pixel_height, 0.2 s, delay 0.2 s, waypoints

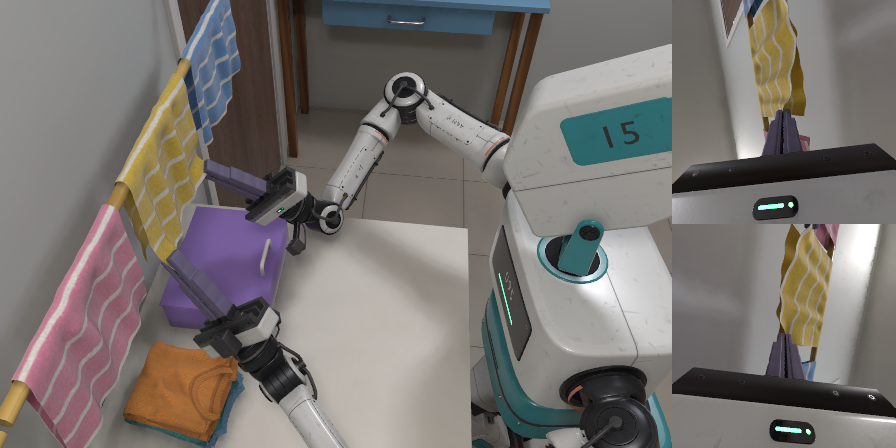R -219 728 783, -74 -65 -17, 67 -74 -8, 2. L -237 710 569, -58 -74 34, -76 64 10, 2. Base. Camera 1054, 0 74 67, 100 0 0

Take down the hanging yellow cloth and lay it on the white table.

R219164340499500488498 L185259352499500483498 B500500500
